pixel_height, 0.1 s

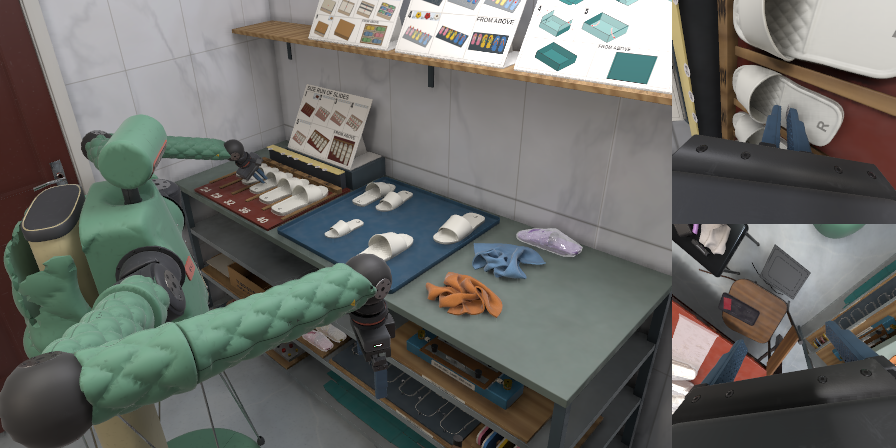R 9 768 797, 0 100 0, -23 0 97, 110. L -389 989 2197, 42 82 39, -60 57 -56, 10. Base. Camera 1043, -4 49 87, 100 8 0

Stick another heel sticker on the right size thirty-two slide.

R371368275 L261180048490500512500
